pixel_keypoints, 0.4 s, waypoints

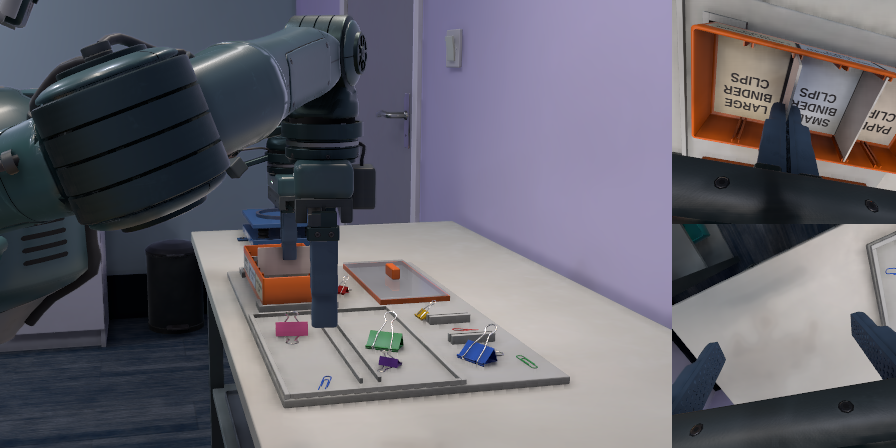R -12 61 774, 0 98 18, -4 -18 98, 110. L -71 41 1330, 0 98 19, -22 -18 96, 1. Base. Camera 1157, 0 -98 -18

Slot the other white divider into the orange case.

R485399500 L452436502451551500454554504 B500500500
